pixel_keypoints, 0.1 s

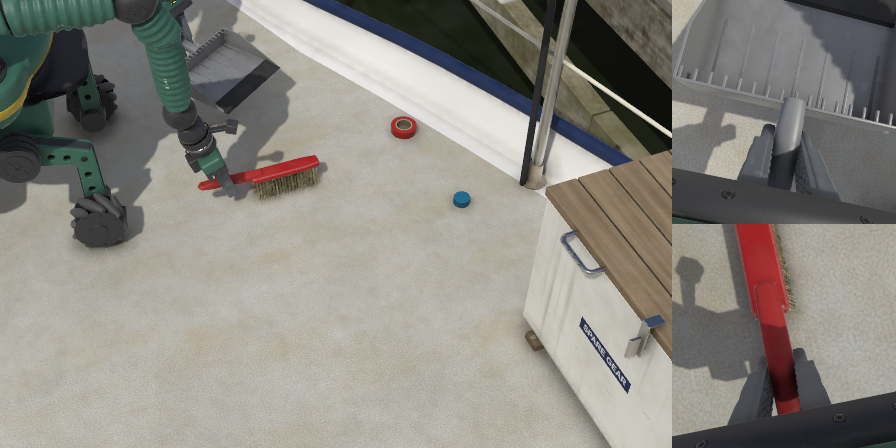R -238 -84 2403, 31 56 77, 37 67 -64, 22. L -362 -419 2597, 28 78 56, -56 61 -57, 22. Base. Camera 1736, 0 -69 -73

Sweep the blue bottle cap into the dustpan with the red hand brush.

R372388495392432493395441498 L332178499348247501354241497 B500500500
